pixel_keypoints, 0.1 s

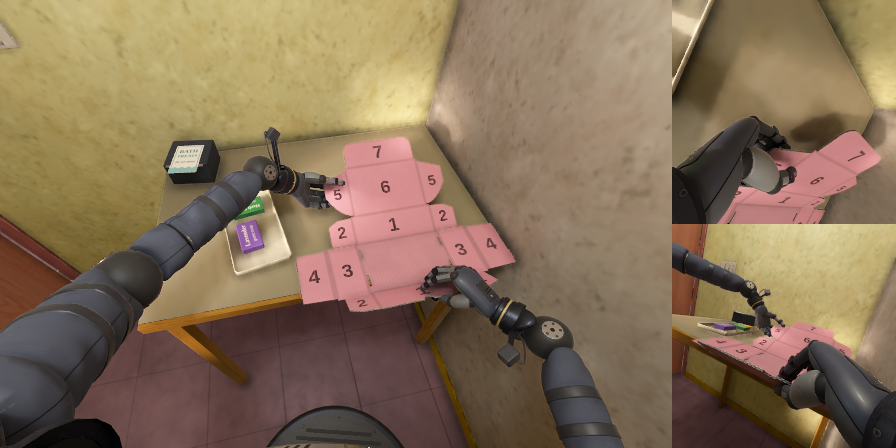R 203 143 667, -63 21 75, -31 -95 0, 0, tips 15 40 124, 20 53 125, 5 54 125, -12 53 122, -28 50 108. L 4 -100 790, 97 0 24, 24 -19 -95, 23, tips 15 -28 124, 21 -66 125, 4 -66 125, -13 -67 122, -28 -68 110. Base. Head 3 52. Camera 1442, 0 -61 -79

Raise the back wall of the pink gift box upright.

R644591504592605502588588503t504532483i500481491m500490495r501496498l501499500 L454439500503438505500444496t500498500i500502500m500502500r500503500l500503500 B500500500
